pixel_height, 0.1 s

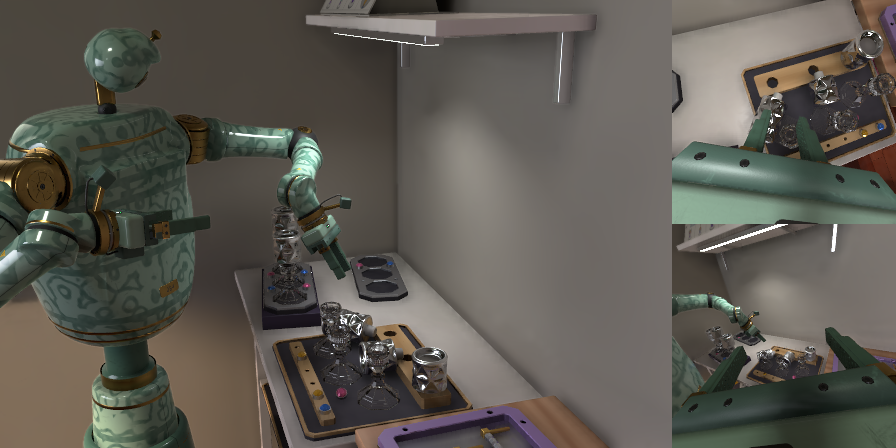R -256 324 1087, 75 9 66, 66 -12 -74, 110. L -2 586 1523, 47 87 -12, -28 2 -96, 36. Base. Camera 784, -1 30 95, 100 3 0

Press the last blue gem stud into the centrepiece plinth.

R182219459 L339278199500517501500 B500500500
